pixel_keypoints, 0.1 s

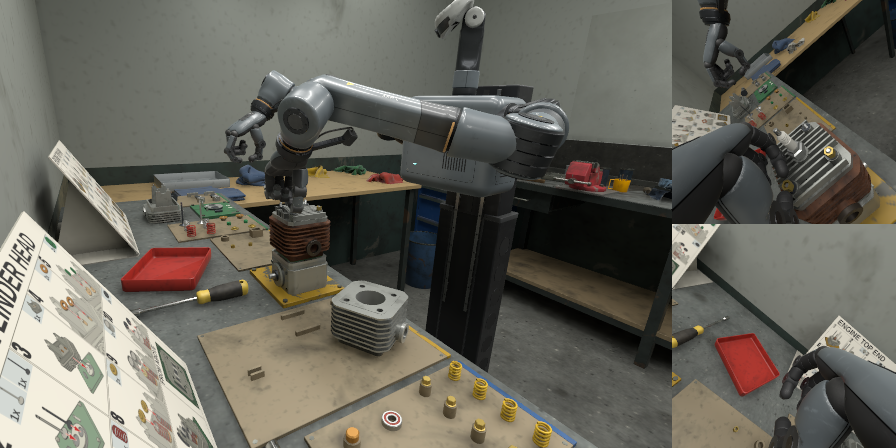R -243 -163 982, -3 95 30, -83 14 -54, 9, tips 17 28 107, 26 64 109, 6 43 74, -13 40 67. L -92 -26 743, -3 95 30, 49 27 -83, 6, tips 18 -30 108, 25 -61 109, 6 -44 75, -13 -41 67. Base. Camera 379, 4 -95 -29

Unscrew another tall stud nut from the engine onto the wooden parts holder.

R407338500t500499500i500500500m500500500r500500499 L455392499456483502453479496t500496500i500505500m500500500r500500500 B500500500
